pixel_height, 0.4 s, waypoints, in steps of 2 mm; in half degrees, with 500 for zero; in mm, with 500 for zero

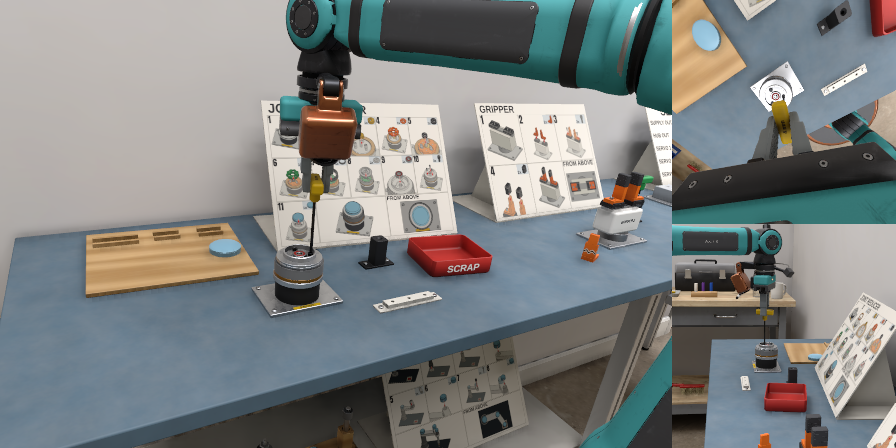R -12 213 689, 0 100 0, 99 0 14, 17. Camera 1258, 3 37 93, 100 -8 0

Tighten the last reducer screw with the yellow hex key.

R314184521500501500492
